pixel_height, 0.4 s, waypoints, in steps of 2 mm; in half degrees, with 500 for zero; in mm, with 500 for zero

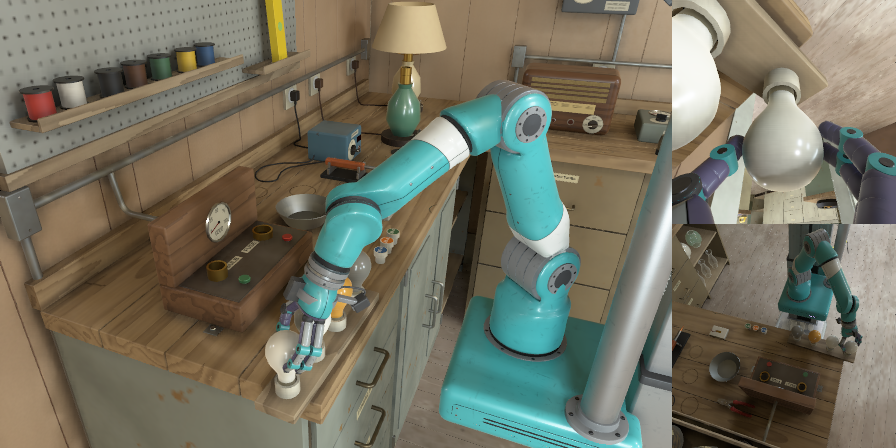R -72 523 580, -42 89 -17, 38 0 -92, 54, tips 0 -36 122, 10 33 123, -10 32 123. Camera 1500, 0 47 88, 100 0 0

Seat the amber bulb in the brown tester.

R297329504500500500522t500489500i500512500m500512500
